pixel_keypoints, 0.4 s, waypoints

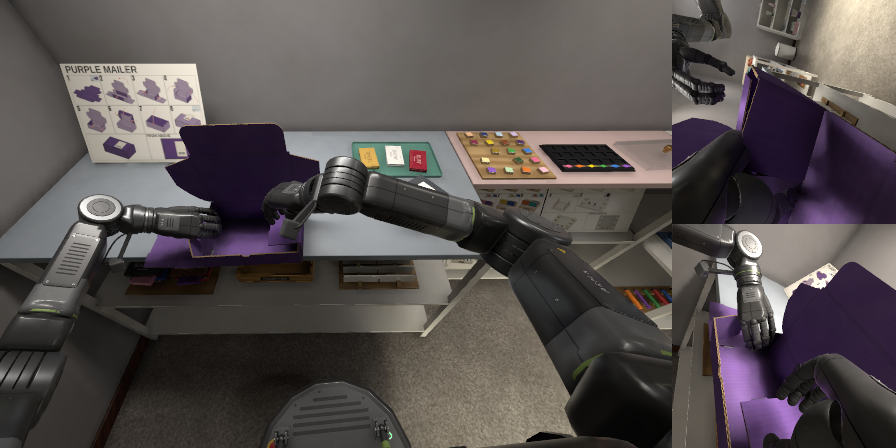R -117 3 561, -18 56 81, -80 -56 21, 38, tips 15 22 124, 21 74 125, 4 77 125, -13 75 122, -27 77 109. L -333 19 681, 25 7 97, -96 -6 26, 0, tips 17 -44 123, 22 -56 126, 4 -55 125, -12 -55 121, -29 -54 110. Base. Head -5 47. Camera 1341, 0 -63 -77

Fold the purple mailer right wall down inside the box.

R419462462427531456417503474t500501499i500497500m500495500r500496500l500495500 L340513517374515515380516515t502476488i497520491m500508496r501503499l502504498 B500500500
